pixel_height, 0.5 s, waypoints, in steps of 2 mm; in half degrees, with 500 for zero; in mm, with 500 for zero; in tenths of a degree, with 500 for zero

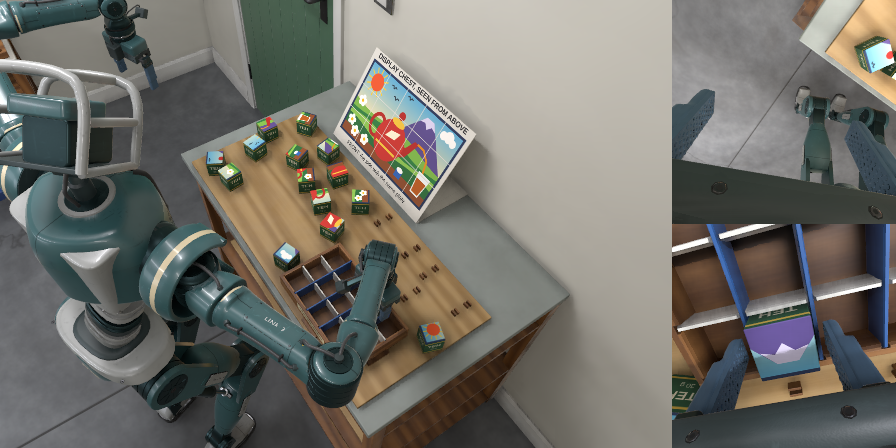R 90 1142 596, -1 100 0, -55 0 84, 64. L -518 907 1140, 0 100 0, 81 0 -59, 110. Base. Camera 2011, 0 81 59, 100 0 0

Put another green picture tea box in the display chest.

R374296451 L137074552 B500500500
